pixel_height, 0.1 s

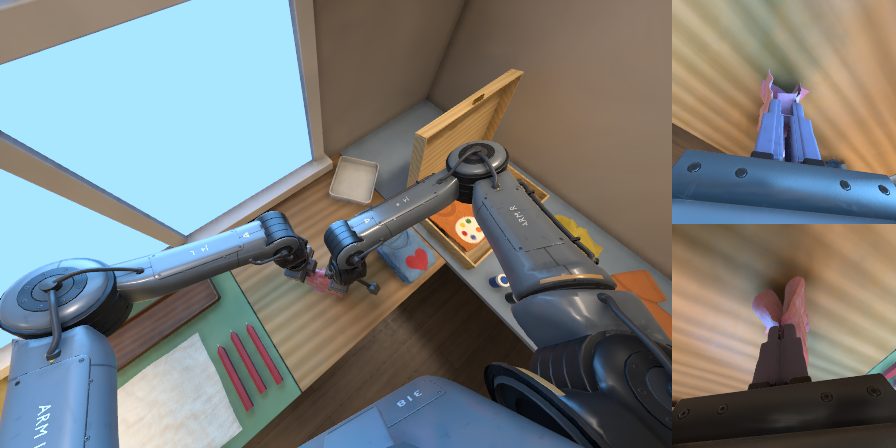R 7 713 119, -10 99 3, -27 0 -96, 3. L -91 712 146, 10 99 -3, 28 0 96, 10. Base. Head -25 67. Camera 845, 0 92 40, 100 0 0

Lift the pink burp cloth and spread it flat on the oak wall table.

R337274138500489500497 L306268139500489500496 B500500500
